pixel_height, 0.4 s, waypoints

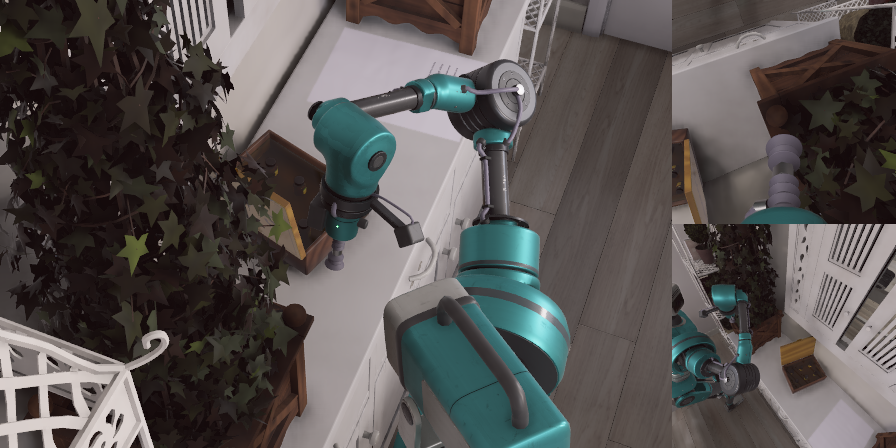R -10 1149 794, -16 96 -24, -39 -28 -88, 40. Camera 1539, -1 80 60, 100 1 0

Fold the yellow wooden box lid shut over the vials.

R330210336460522523500
